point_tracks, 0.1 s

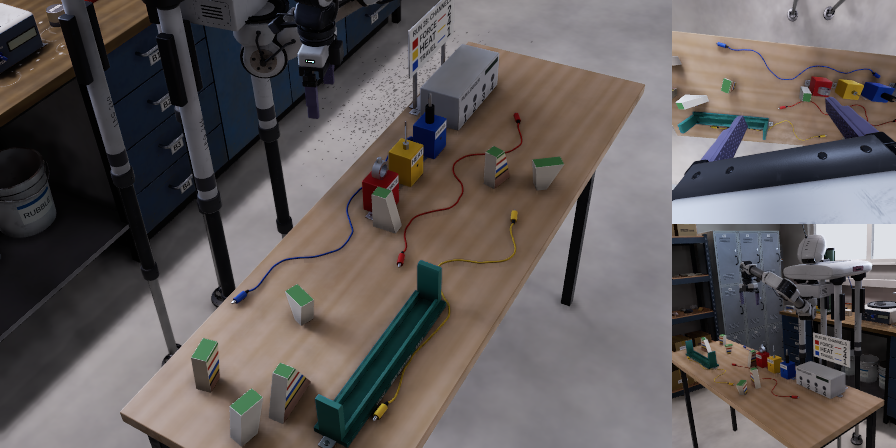R -28 -249 1656, 5 75 66, 23 -65 72, 110. Base. Camera 1296, -6 -74 -67
0: (316.3, 38.1, 1.577)
1: (311.9, 112.6, 1.609)
2: (328.4, 75.7, 1.703)
base: (0.000, 0.000, 0.000)

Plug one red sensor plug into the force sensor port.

0: (319.2, 44.6, 1.577)
1: (319.8, 119.2, 1.608)
2: (324.8, 81.6, 1.705)
